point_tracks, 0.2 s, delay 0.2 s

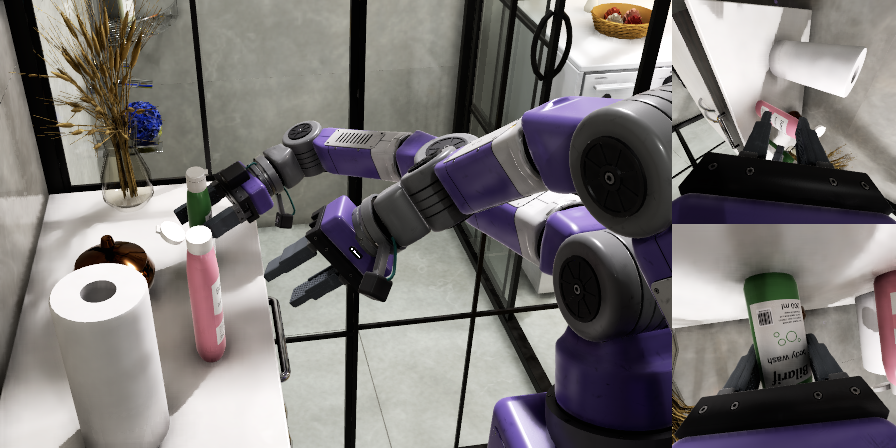R -225 1 1255, -81 55 -20, 51 49 -71, 60. L -56 68 945, -76 47 46, -64 -69 -35, 35. Camera 791, 0 -83 -56
0: (254.8, 182.3, 1.280)
1: (181.7, 211.6, 1.284)
2: (201.3, 236.5, 1.227)
10: (366.3, 233.4, 0.891)
11: (271.8, 264.6, 0.936)
12: (302.6, 295.8, 0.955)

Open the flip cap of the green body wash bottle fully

0: (263.1, 179.4, 1.259)
1: (189.7, 209.8, 1.260)
2: (206.6, 231.9, 1.210)
10: (366.1, 233.5, 0.891)
11: (271.6, 264.7, 0.936)
12: (302.5, 295.8, 0.955)
